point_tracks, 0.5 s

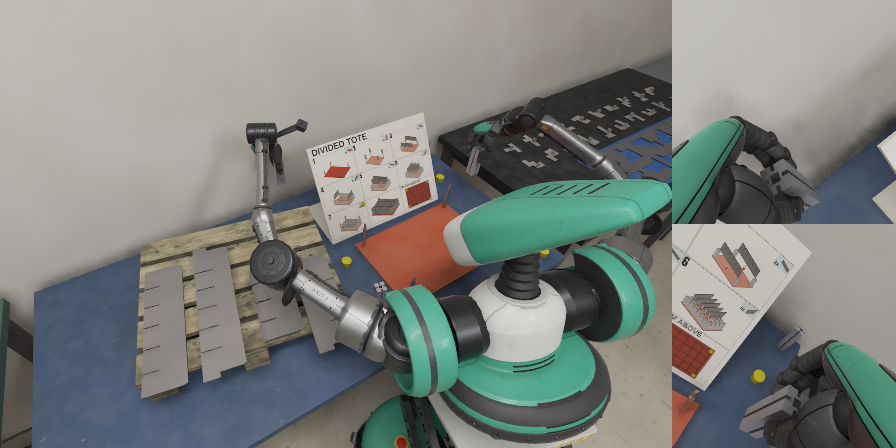R 434 -212 1116, -1 67 74, -49 -65 59, 21, tips 15 27 124, 23 64 125, 7 63 125, -10 42 56, -22 42 51. L -173 -173 1084, 13 63 77, 33 70 -63, 22, tips 15 -27 124, 23 -64 125, 6 -64 125, -10 -42 56, -22 -42 51. Base. Camera 858, -1 -69 -72
0: (487.9, 119.9, 1.028)
1: (480.2, 157.9, 1.104)
2: (470.7, 150.7, 1.129)
3: (0.015, 0.027, 0.124)
4: (0.023, 0.064, 0.125)
5: (0.007, 0.063, 0.125)
6: (-0.010, 0.042, 0.056)
7: (-0.022, 0.042, 0.051)
10: (266.4, 132.4, 0.992)
11: (279.1, 169.4, 1.071)
12: (275.9, 161.1, 1.097)
13: (0.015, -0.027, 0.124)
14: (0.023, -0.064, 0.125)
15: (0.006, -0.064, 0.125)
16: (-0.010, -0.042, 0.056)
17: (-0.022, -0.042, 0.051)
base: (0.000, 0.000, 0.000)

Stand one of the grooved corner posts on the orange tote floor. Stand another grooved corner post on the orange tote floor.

0: (465.5, 128.2, 1.014)
1: (457.9, 164.8, 1.094)
2: (451.7, 160.1, 1.110)
3: (0.016, 0.039, 0.121)
4: (0.023, 0.057, 0.124)
5: (0.006, 0.057, 0.123)
10: (290.8, 132.2, 0.912)
11: (301.8, 170.4, 0.997)
12: (298.6, 164.6, 1.014)
13: (0.016, -0.038, 0.121)
14: (0.023, -0.060, 0.124)
15: (0.006, -0.059, 0.123)
17: (-0.021, -0.041, 0.051)
